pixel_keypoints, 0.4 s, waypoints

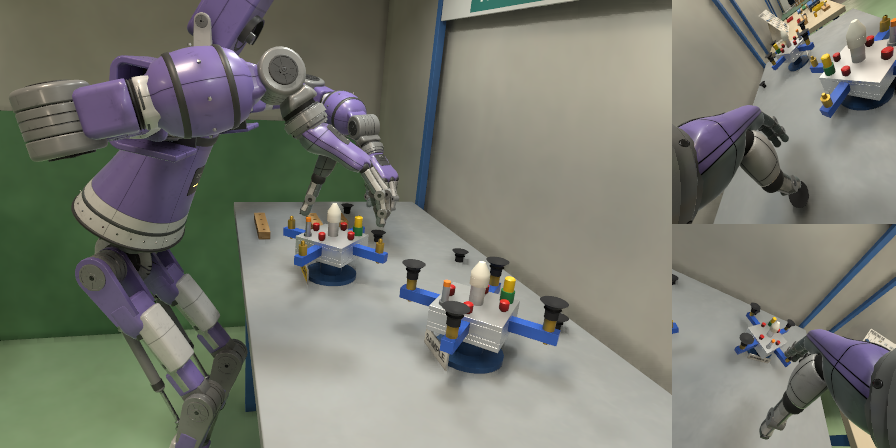R 11 -18 766, -6 95 31, 99 10 -10, 96, tips 15 -12 123, 21 106 124, 4 106 125, -13 107 122. L 111 -48 1322, -6 95 31, -57 -28 77, 56, tips 15 -11 124, 24 -82 125, 6 -82 125, -10 -40 66. Base. Camera 468, 6 -95 -31

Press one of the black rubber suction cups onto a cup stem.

R511365500t500500500r500500500 L546433541535490538549501543t500500500i500500500m500500500r500500500 B500500500
